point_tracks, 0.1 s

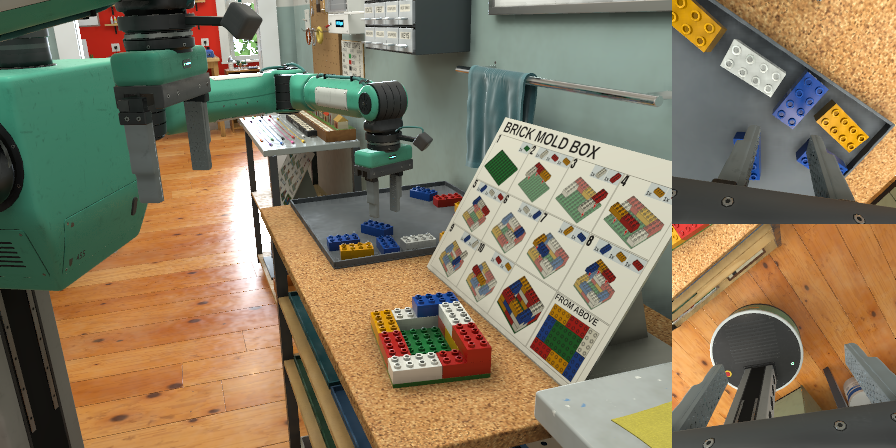R -160 -52 603, 5 94 33, -18 34 -92, 110. L 96 -31 1174, 4 94 33, -79 23 -57, 44. Base. Camera 451, -5 -94 -33
0: (160.0, 48.8, 0.563)
1: (201.8, 156.8, 0.663)
2: (147.0, 190.3, 0.543)
10: (382.7, 147.2, 1.135)
11: (371.4, 210.8, 1.155)
12: (395.6, 203.7, 1.192)
base: (0.000, 0.000, 0.000)

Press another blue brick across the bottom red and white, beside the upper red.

0: (160.2, 48.9, 0.563)
1: (201.9, 157.0, 0.663)
2: (147.1, 190.4, 0.543)
10: (377.6, 147.8, 1.175)
11: (367.3, 209.3, 1.196)
12: (389.4, 202.0, 1.235)
